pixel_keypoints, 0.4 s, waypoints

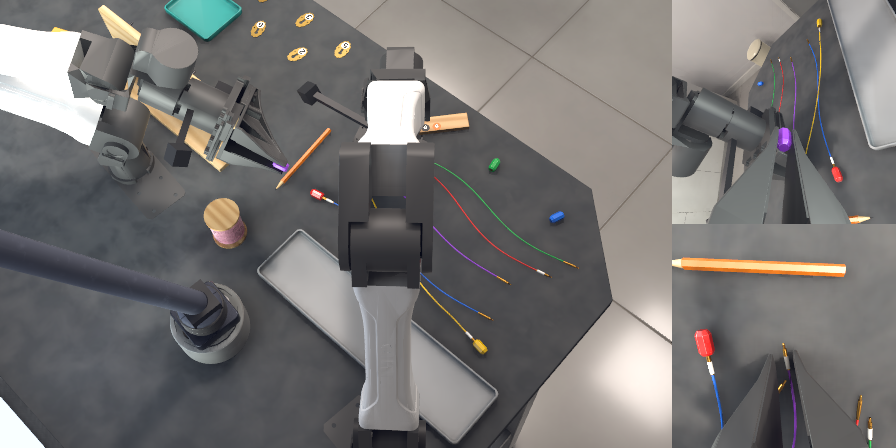R 20 -85 1234, -12 37 92, 41 -83 38, 16. L -76 -77 1075, 90 41 16, -41 65 64, 11. Camera 1073, -9 -45 -89

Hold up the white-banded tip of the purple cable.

R526354501510418504515402498 L354349500437419499443398501
